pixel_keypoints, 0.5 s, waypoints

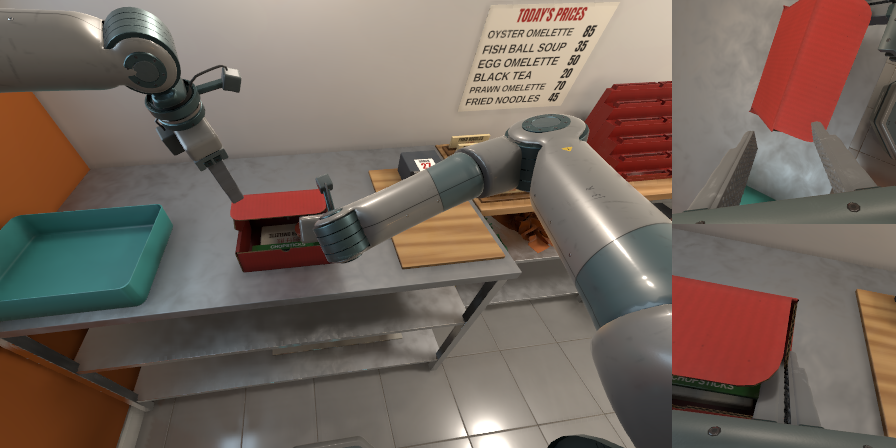R -20 -14 694, -11 -12 99, 99 -13 9, 2. L -214 -81 563, 5 46 88, 57 71 -40, 65. Base. Head -7 46. Camera 1428, 0 -69 -72

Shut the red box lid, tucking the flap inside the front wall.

R496499501488491501494489500 L420373579435466542432421561 B500500500
